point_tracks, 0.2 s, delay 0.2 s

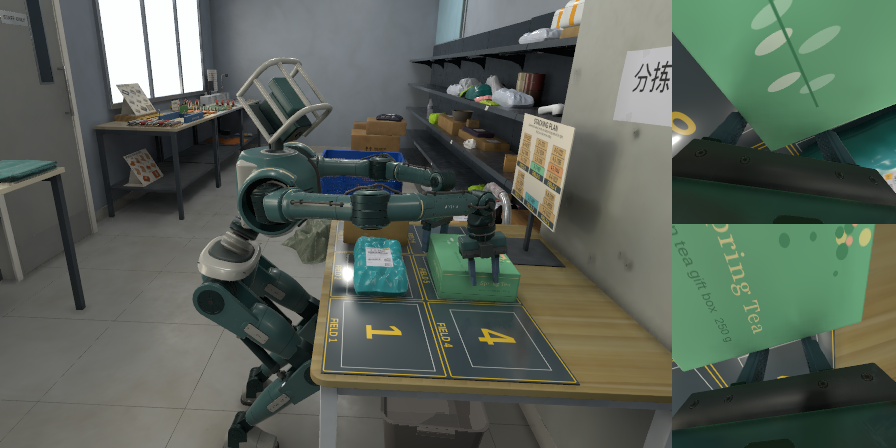R 389 144 1146, 15 95 29, 99 -13 -9, 45. L 314 63 1402, -5 93 36, -71 22 -66, 86. Base. Camera 1307, 3 -94 -34
0: (480.7, 235.1, 1.112)
1: (470.8, 279.6, 1.149)
2: (496.0, 276.6, 1.143)
10: (437.9, 207.5, 1.359)
11: (423.4, 247.0, 1.367)
12: (442.0, 238.7, 1.437)
base: (0.000, 0.000, 0.000)

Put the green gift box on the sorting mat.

0: (482.5, 236.0, 1.105)
1: (466.2, 281.1, 1.144)
2: (502.9, 276.8, 1.137)
10: (434.3, 206.0, 1.366)
11: (419.0, 245.5, 1.372)
12: (438.9, 237.2, 1.446)
